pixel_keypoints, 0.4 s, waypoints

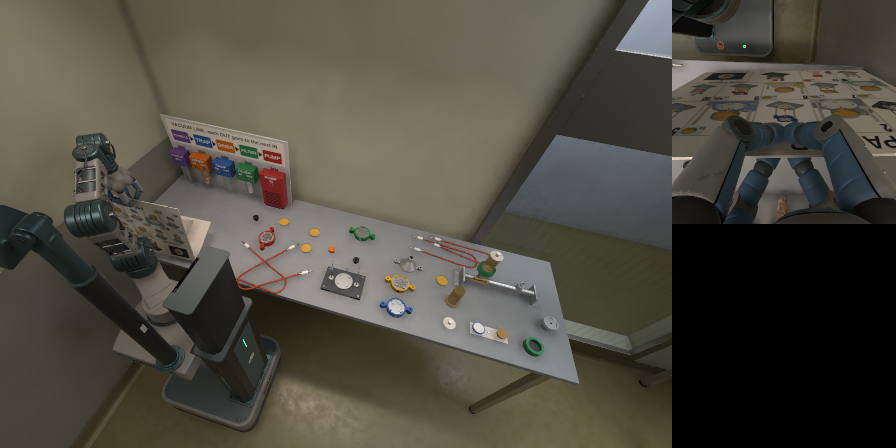R -808 -87 1178, -6 66 75, -52 -66 54, 5, tips 0 -10 157, 11 0 157, 0 13 157, -14 0 156. Base. Camera 1183, 6 -66 -75

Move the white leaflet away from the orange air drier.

R284436524298472523297470518t501510494i489498494m503488493r510498495 B500500500
